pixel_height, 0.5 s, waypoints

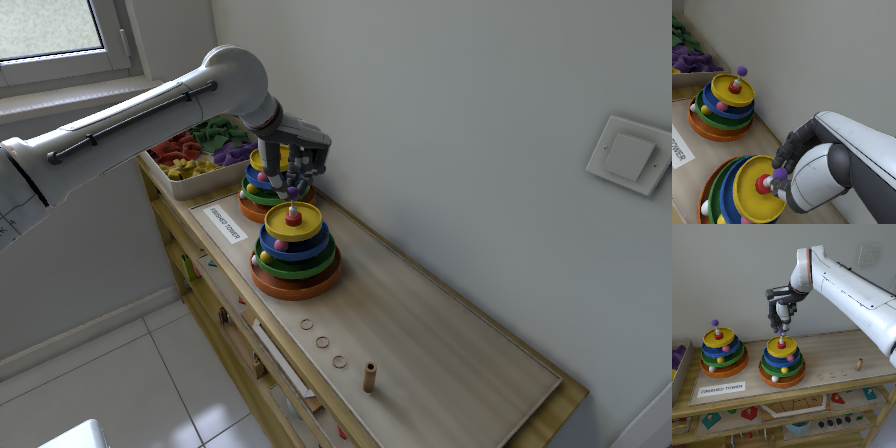R -85 433 683, 0 100 0, 54 0 84, 14, tips 22 49 176, 34 82 177, 9 86 177, -14 61 80, -31 59 72. Base. Camera 663, 1 61 79, 100 -2 0

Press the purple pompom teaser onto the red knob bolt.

R289187230500500500504t500498499i500503500m500501500r500499500l501499501 B500500500
